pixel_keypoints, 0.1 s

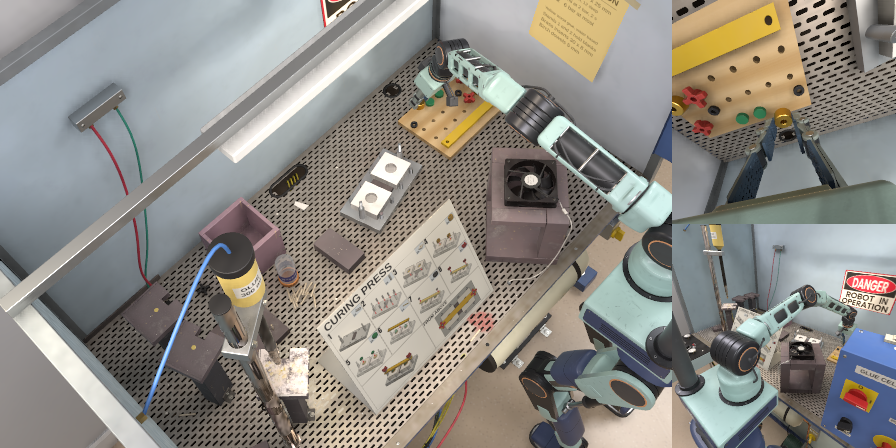R 230 -341 2115, -17 23 96, -76 60 -27, 29. Base. Camera 1746, -9 -51 -86

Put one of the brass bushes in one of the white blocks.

R592291484581315483576321487 B500500500
